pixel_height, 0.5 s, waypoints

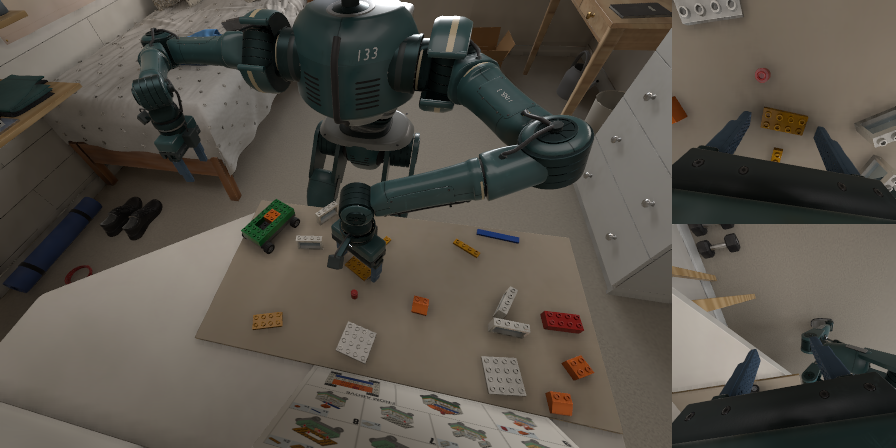R -412 522 614, 0 100 0, 18 0 98, 70. L 6 617 358, 0 100 0, -71 0 70, 88. Base. Camera 653, -6 79 61, 100 7 0

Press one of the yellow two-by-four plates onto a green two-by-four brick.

R195166131 L358265022499500500488 B500500500
